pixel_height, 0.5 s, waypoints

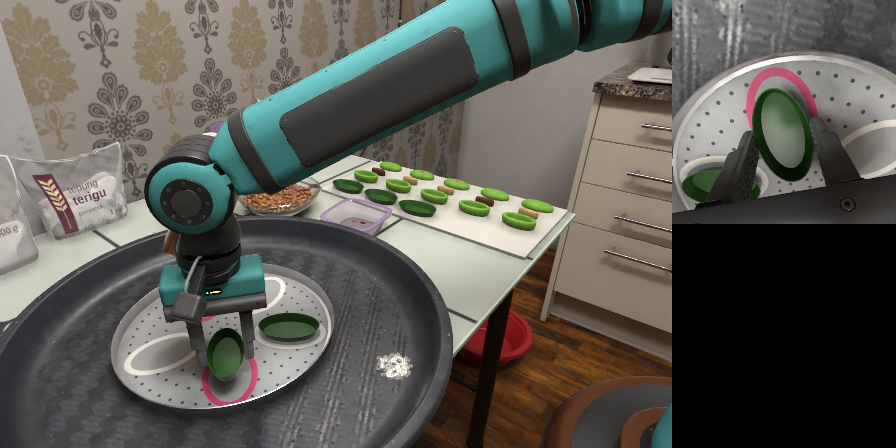R -143 400 428, 0 100 1, -97 0 -23, 45. Camera 449, -1 46 89, 100 2 0

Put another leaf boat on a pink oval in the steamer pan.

R228366023499501499498
